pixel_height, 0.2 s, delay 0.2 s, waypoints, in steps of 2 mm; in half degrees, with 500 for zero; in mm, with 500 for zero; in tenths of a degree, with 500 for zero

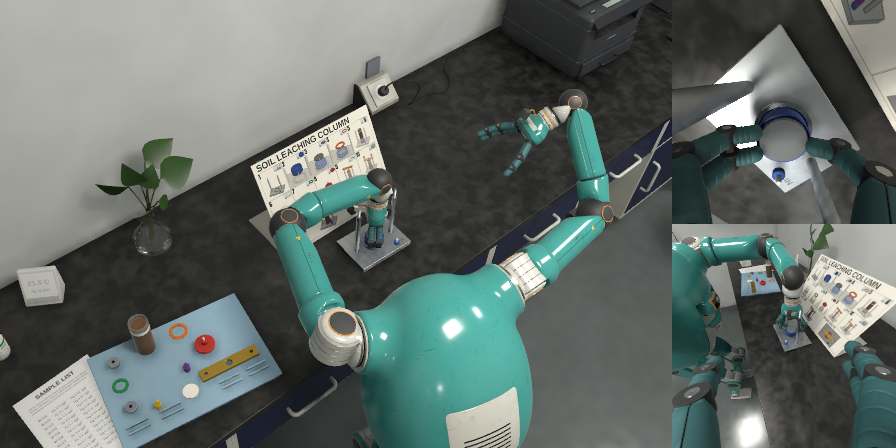R 458 1322 1393, -80 55 -25, -32 -4 95, 126, tips 0 -75 146, 12 74 147, -12 74 147. L 148 1603 1332, 1 100 3, 5 -3 100, 41, tips 0 30 130, 12 -28 130, -12 -28 130. Base. Camera 2467, 2 76 65, 100 -2 0

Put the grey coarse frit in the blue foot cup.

R494152572499500500500 L374235431500500500506t500503500i500497500m500497500 B500500500
